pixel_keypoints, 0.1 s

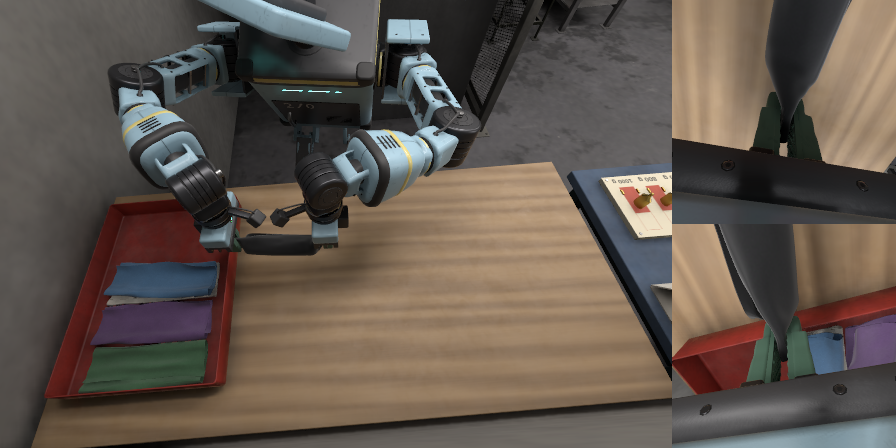R -220 44 702, 4 51 86, 3 86 -51, 8. L -18 36 698, 3 51 86, -4 -86 51, 8. Base. Camera 1597, -4 -51 -86

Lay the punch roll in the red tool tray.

R380485499401521497399534501 L487478499491516496491528501 B500500486
